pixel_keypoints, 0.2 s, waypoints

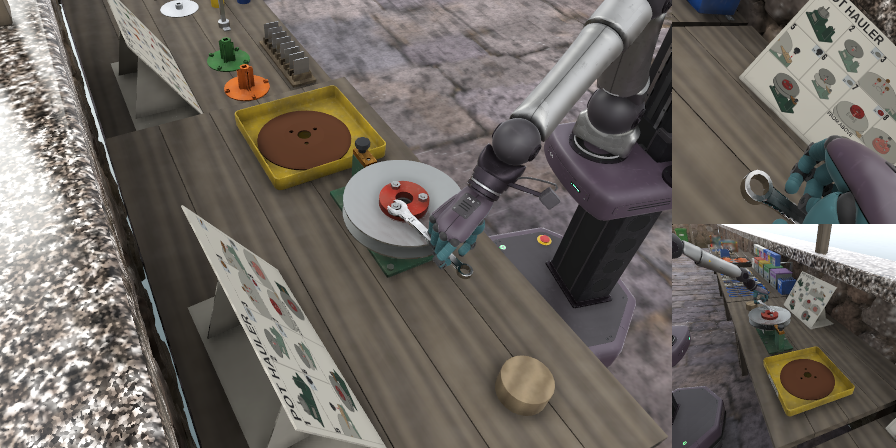R 212 66 991, -4 70 71, -77 43 -47, 13, tips 17 27 106, 17 68 108, 7 44 74, -10 40 66, -21 39 60. Base. Camera 1674, 1 -68 -73

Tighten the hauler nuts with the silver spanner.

R618469507611534506596547504t500500500i500500500m500500500r500500500l501500500 B500500500
